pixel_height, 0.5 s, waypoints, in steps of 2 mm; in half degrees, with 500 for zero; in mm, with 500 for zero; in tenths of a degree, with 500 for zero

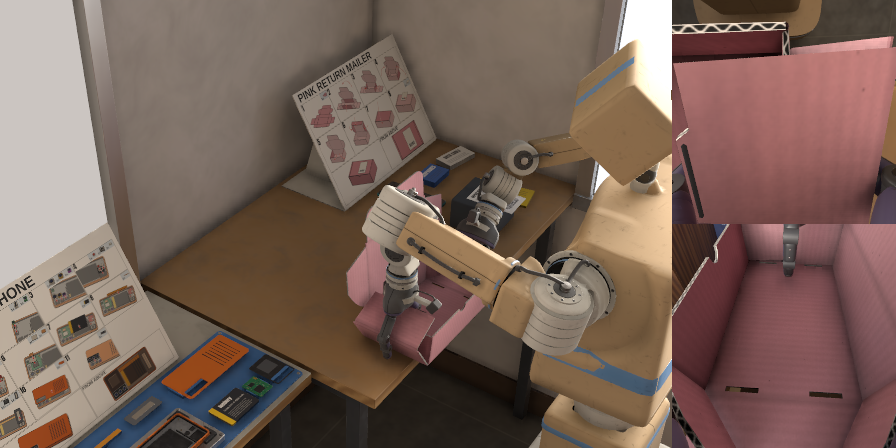R 246 1297 1666, -46 58 -67, -82 0 57, 126, tips 0 -86 138, 0 86 139. L 122 1311 1492, 0 100 0, -58 0 -81, 69, tips 0 41 146, 0 -44 146. Base. Camera 2135, 0 57 82, 100 0 0

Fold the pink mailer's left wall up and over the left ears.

R453280419500500500499t500501501i500499501 L399310450501511500497t500501500i500502500 B500500500
